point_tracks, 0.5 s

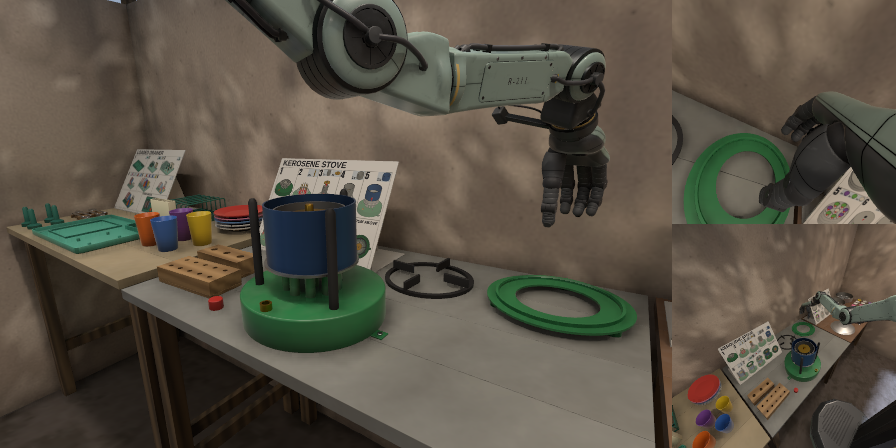R 412 -23 696, 2 96 29, 74 -21 64, 86, tips 20 4 149, 27 109 150, 5 109 150, -16 109 145. Base. Camera 357, -3 -97 -25
0: (569.5, 143.9, 0.661)
1: (548.3, 215.9, 0.662)
2: (569.2, 205.1, 0.729)
3: (0.020, 0.004, 0.149)
4: (0.027, 0.109, 0.150)
5: (0.005, 0.109, 0.150)
6: (-0.016, 0.109, 0.145)
base: (0.000, 0.000, 0.000)

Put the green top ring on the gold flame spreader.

0: (566.1, 173.3, 0.674)
1: (545.3, 244.1, 0.674)
2: (566.2, 230.8, 0.742)
